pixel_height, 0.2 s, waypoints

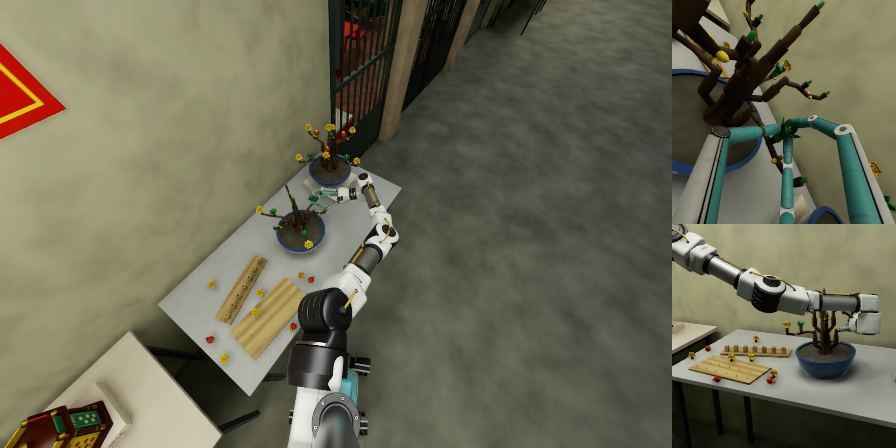R -124 1013 784, -95 30 7, -3 -33 94, 17, tips 0 -12 197, 20 6 200, -6 11 197. Base. Head -83 58. Camera 1255, 0 85 53, 100 0 0

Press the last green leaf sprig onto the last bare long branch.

R312200230500501498524t500531486i452478475m532474479 B500500500 E500500
